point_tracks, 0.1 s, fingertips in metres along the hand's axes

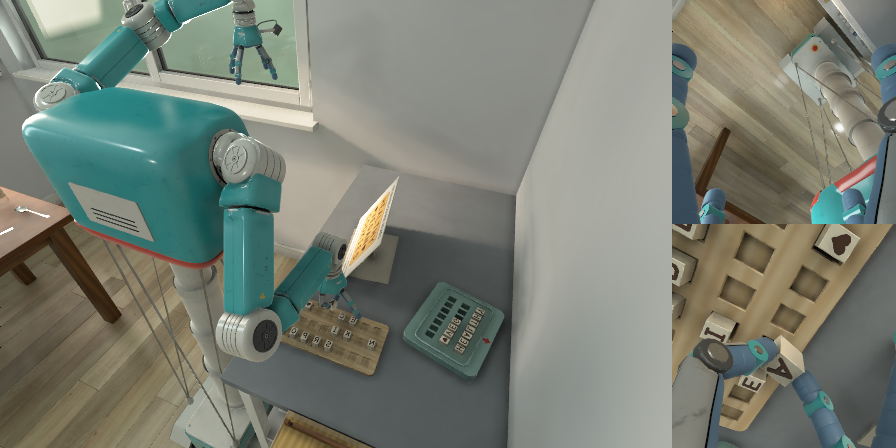R -12 221 998, 2 77 64, 63 -51 59, 19, tips 0 -16 124, 94 0 110, 0 17 124, -92 0 111. L -244 -444 1029, 1 76 65, 92 24 -30, 126, tips 0 73 123, 73 0 123, 0 -73 123, -73 0 123. Base. Camera 894, 0 -76 -65
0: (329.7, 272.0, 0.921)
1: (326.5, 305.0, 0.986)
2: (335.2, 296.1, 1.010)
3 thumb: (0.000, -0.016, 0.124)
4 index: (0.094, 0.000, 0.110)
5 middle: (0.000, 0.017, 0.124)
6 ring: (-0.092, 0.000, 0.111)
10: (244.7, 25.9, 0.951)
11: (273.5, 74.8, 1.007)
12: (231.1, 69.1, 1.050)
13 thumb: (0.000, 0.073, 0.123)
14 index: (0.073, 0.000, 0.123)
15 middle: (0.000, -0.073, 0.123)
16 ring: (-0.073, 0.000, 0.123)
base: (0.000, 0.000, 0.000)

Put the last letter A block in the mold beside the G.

0: (345.0, 274.7, 0.907)
1: (342.5, 305.9, 0.978)
2: (348.9, 300.9, 0.990)
3 thumb: (0.000, -0.013, 0.123)
4 index: (0.094, 0.000, 0.111)
5 middle: (0.000, 0.014, 0.123)
10: (244.8, 25.9, 0.951)
11: (273.6, 74.9, 1.007)
12: (231.2, 69.1, 1.051)
